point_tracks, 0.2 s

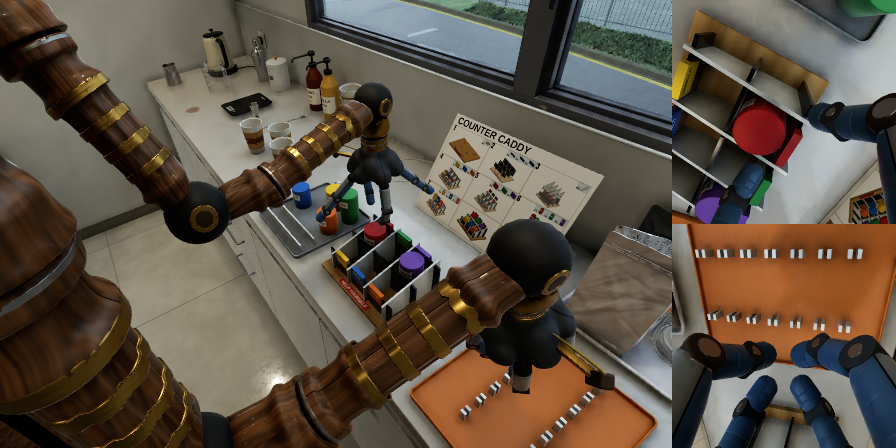R 285 208 619, 29 61 73, -94 4 34, 25, tips 0 -23 179, 22 0 178, 0 22 178, -23 0 178. L 103 -39 989, 9 76 65, -27 -61 75, 64, tips 0 42 179, 146 0 158, 0 -42 179, -146 0 157. Base. Camera 1641, -9 -75 -65
0: (517.8, 321.5, 0.531)
1: (529.2, 354.8, 0.611)
2: (498.2, 352.6, 0.627)
3: (0.000, -0.023, 0.179)
4: (0.022, 0.000, 0.178)
5: (0.000, 0.022, 0.178)
6: (-0.023, 0.000, 0.178)
10: (374.1, 167.7, 0.912)
11: (369.9, 198.6, 1.021)
12: (381.3, 217.6, 0.958)
13: (0.000, 0.042, 0.179)
14: (0.146, 0.000, 0.158)
15: (0.000, -0.042, 0.179)
16: (-0.146, 0.000, 0.157)
base: (0.000, 0.000, 0.000)

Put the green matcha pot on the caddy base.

0: (518.0, 321.5, 0.531)
1: (529.2, 354.8, 0.611)
2: (498.3, 352.7, 0.626)
3: (0.000, -0.023, 0.178)
6: (-0.022, 0.000, 0.178)
10: (363.0, 158.3, 0.950)
11: (361.5, 188.4, 1.060)
12: (368.7, 206.9, 0.996)
13: (0.000, 0.041, 0.179)
16: (-0.146, 0.000, 0.158)
